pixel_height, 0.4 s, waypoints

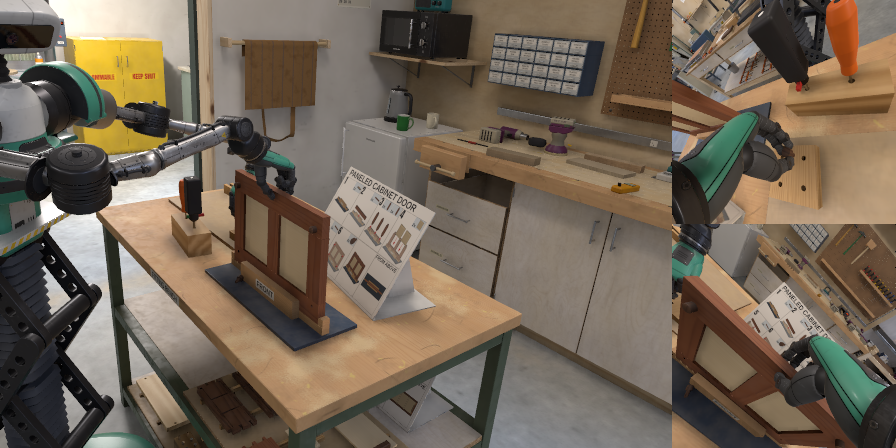R -122 420 1226, 9 99 8, 66 -13 74, 12, tips 21 45 119, 23 73 125, 3 70 124, -10 40 66, -21 39 60. L -259 603 1575, 1 100 6, 41 -6 91, 8, tips 14 -35 124, 24 -59 125, 6 -57 124, -10 -42 57, -21 -40 52. Base. Camera 700, 2 37 93, 100 -6 0

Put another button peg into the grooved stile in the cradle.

R273196280501499500488t501527483i499477493m502481492r500500500l500500499 L236197162526512494492t501491497i499505498m500503499r499499499l500499499 B500500500
